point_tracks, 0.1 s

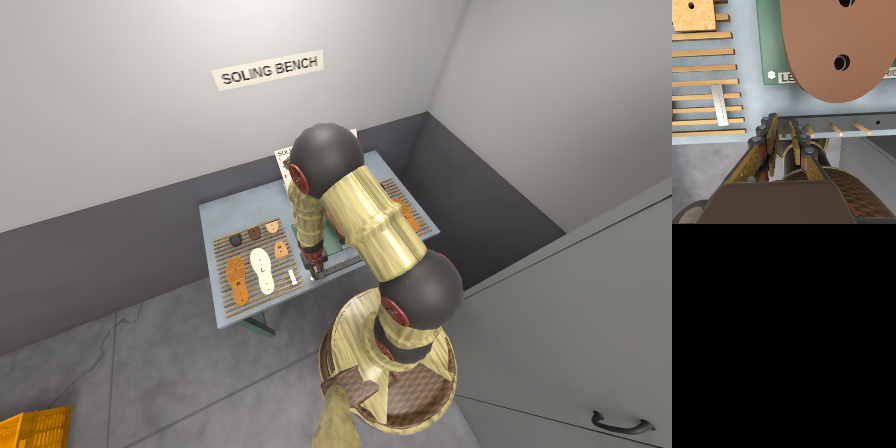R -80 200 953, 0 52 85, 91 -35 21, 18. Base. Camera 955, 0 -53 -85
0: (313.9, 259.2, 0.850)
1: (312.1, 271.9, 0.949)
2: (320.4, 268.4, 0.957)
base: (0.000, 0.000, 0.000)

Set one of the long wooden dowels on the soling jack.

0: (313.9, 259.2, 0.850)
1: (314.1, 271.0, 0.950)
2: (318.4, 269.2, 0.955)
